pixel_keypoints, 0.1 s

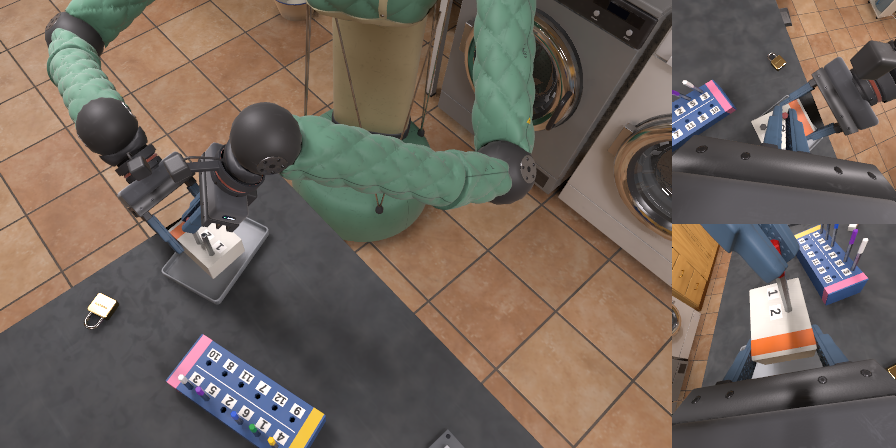R -232 11 868, 57 77 30, -67 64 -38, 70. L -214 -4 778, -61 48 62, -17 -85 49, 7. Camera 869, 0 -51 -86

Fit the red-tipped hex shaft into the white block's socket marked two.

R311421500378485497340531501 L395433507356489504357506509
